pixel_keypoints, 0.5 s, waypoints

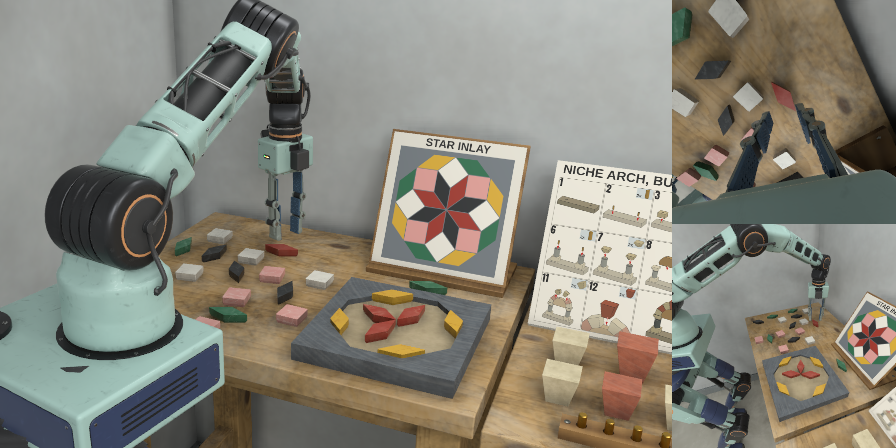R -100 3 1547, -2 93 36, 70 -25 67, 43. Base. Camera 652, 2 -93 -37

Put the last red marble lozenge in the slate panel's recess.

R445419513434510513456497513 B500500500
